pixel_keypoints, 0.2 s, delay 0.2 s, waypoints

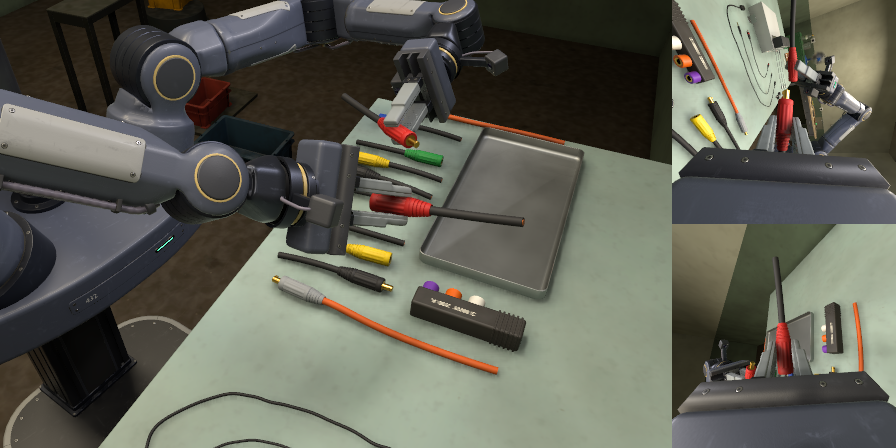R 66 -21 655, 84 7 54, -13 99 8, 20. L 82 -128 783, -46 75 -48, -39 -66 -65, 21. Camera 640, 1 -75 -66

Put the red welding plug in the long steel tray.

R503435552580453567579478558 L627263520591353555598367536
